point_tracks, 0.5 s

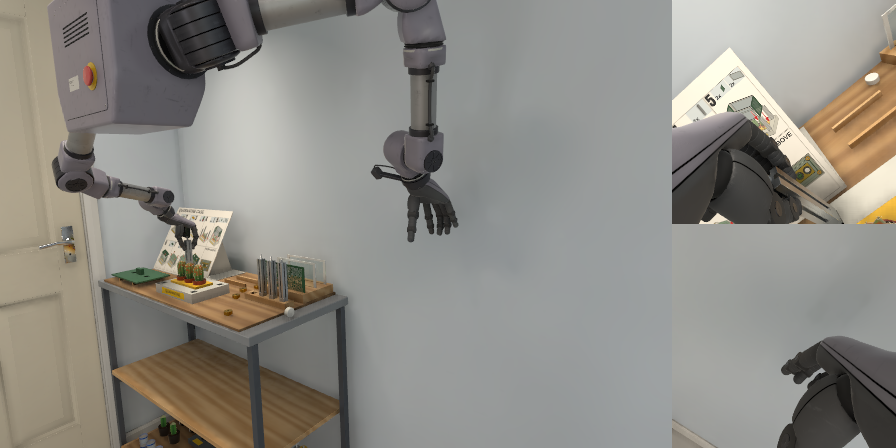R 209 22 1009, 4 99 14, 65 -13 75, 96, tips 15 -12 123, 26 105 124, 5 106 125, -16 106 122, -40 102 103. L -564 86 1617, 5 98 21, -67 19 -72, 14, tips 15 -32 124, 22 -62 125, 5 -61 125, -12 -43 56, -28 -40 51. Base. Camera 453, -4 -99 -14
0: (422.5, 181.7, 0.992)
1: (410.2, 236.1, 0.966)
2: (434.5, 228.8, 1.052)
3: (0.015, -0.012, 0.123)
4: (0.026, 0.105, 0.124)
5: (0.005, 0.106, 0.125)
6: (-0.016, 0.106, 0.122)
7: (-0.040, 0.102, 0.103)
10: (183.2, 214.7, 1.592)
11: (183.0, 246.6, 1.605)
12: (191.2, 244.6, 1.629)
13: (0.015, -0.032, 0.124)
14: (0.022, -0.062, 0.125)
15: (0.005, -0.061, 0.125)
16: (-0.012, -0.043, 0.056)
17: (-0.028, -0.040, 0.051)
base: (0.000, 0.000, 0.000)

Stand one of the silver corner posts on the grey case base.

0: (422.7, 181.7, 0.991)
1: (410.4, 236.1, 0.965)
2: (434.7, 228.8, 1.051)
10: (183.1, 217.8, 1.592)
11: (184.6, 249.3, 1.609)
12: (189.4, 248.1, 1.623)
13: (0.019, -0.055, 0.116)
14: (0.021, -0.049, 0.121)
15: (0.005, -0.051, 0.121)
16: (-0.012, -0.042, 0.056)
17: (-0.027, -0.040, 0.051)
